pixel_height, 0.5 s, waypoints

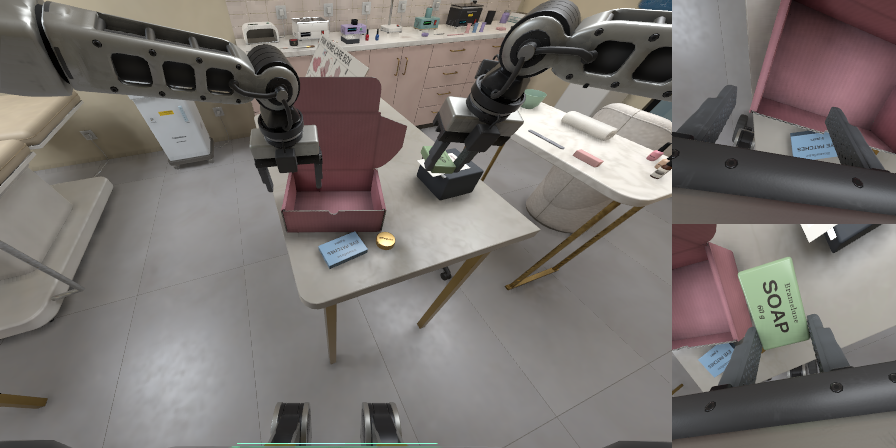R 210 262 385, -11 96 24, 99 10 4, 46. L -88 309 386, -1 98 18, 99 -1 12, 90. Base. Head 0 49. Camera 435, 0 75 66, 100 0 0

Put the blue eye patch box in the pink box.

R443163173500500500497 L337217100489464498500 B500500500
